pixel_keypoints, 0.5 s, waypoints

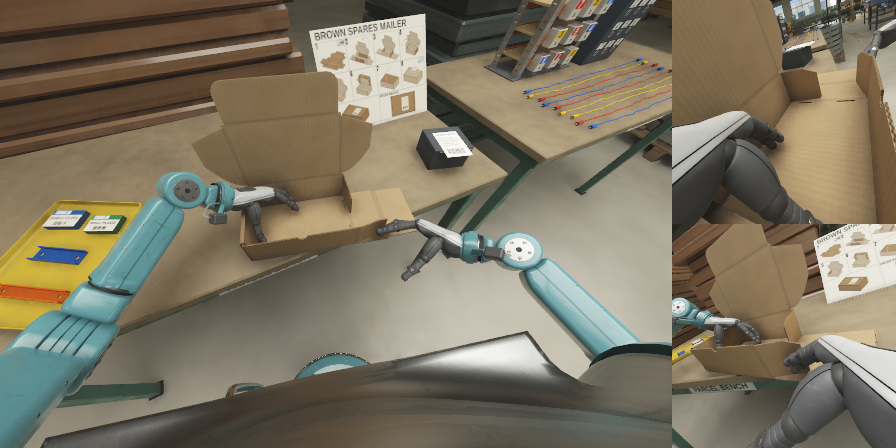R 129 63 503, -84 50 22, -33 -78 53, 96, tips 15 -12 123, 22 105 124, 4 106 126. L -145 -4 576, 36 67 65, -58 71 -40, 96, tips 17 14 122, 21 -106 124, 4 -107 125. Base. Head -10 56. Camera 1311, 0 -56 -83

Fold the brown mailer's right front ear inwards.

R573467566544543549518488538t500500500i500501500m500500500 L417450526429526523458481518t492493501i500500501m497509502 B500500500
